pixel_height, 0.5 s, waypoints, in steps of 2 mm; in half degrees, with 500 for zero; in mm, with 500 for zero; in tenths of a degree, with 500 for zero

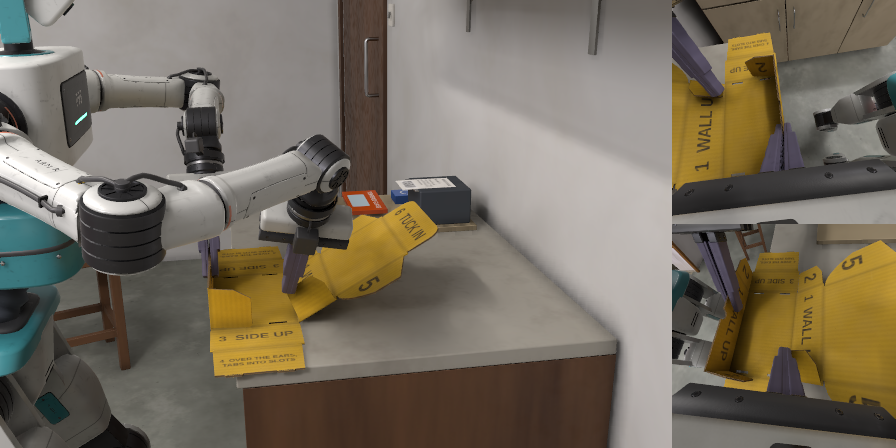R -82 446 1089, -23 85 47, 97 18 13, 0. L -220 453 1171, 7 87 -49, -99 0 -15, 3. Base. Camera 1337, -1 31 95, 100 2 0

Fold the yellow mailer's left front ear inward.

R234257470501499493530 L209270441500500500497 B500500500
